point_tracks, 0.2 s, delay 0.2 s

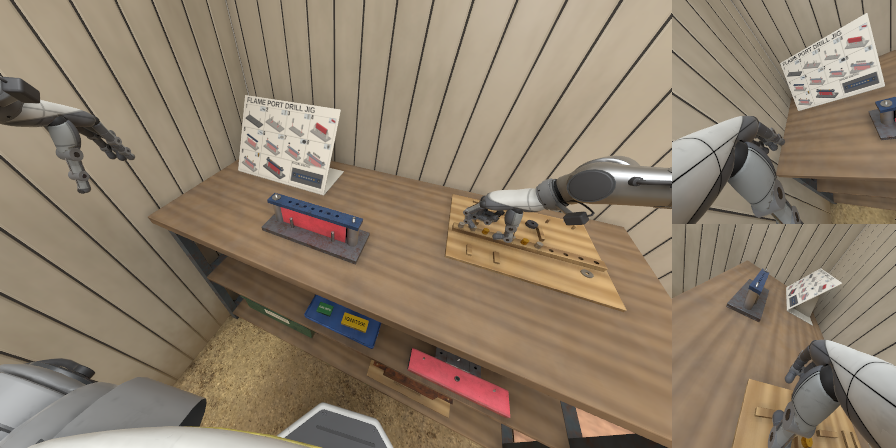R 380 22 581, -2 72 70, -72 -49 49, 26, tips 15 21 122, 17 80 124, 7 47 80, -11 43 71. L -459 -111 450, 0 72 70, 12 69 -71, 104, tips 9 10 133, 25 -112 135, 6 -113 135, -11 -113 131. Base. Camera 516, 0 -72 -69
0: (507.2, 194.1, 0.498)
1: (491.1, 236.1, 0.570)
2: (472.5, 227.0, 0.592)
3: (0.015, 0.021, 0.122)
4: (0.017, 0.080, 0.124)
5: (0.007, 0.047, 0.080)
6: (-0.011, 0.043, 0.071)
10: (54.2, 102.3, 0.366)
11: (85.4, 185.2, 0.406)
12: (123.6, 153.3, 0.494)
13: (0.009, 0.010, 0.133)
14: (0.025, -0.112, 0.135)
15: (0.006, -0.113, 0.135)
16: (-0.011, -0.113, 0.131)
base: (0.000, 0.000, 0.000)

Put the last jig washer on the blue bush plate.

0: (556.9, 204.0, 0.486)
1: (534.9, 245.5, 0.558)
2: (513.9, 236.4, 0.580)
3: (0.014, 0.021, 0.122)
4: (0.016, 0.080, 0.124)
10: (54.3, 102.1, 0.366)
11: (85.5, 185.1, 0.405)
12: (123.6, 153.1, 0.494)
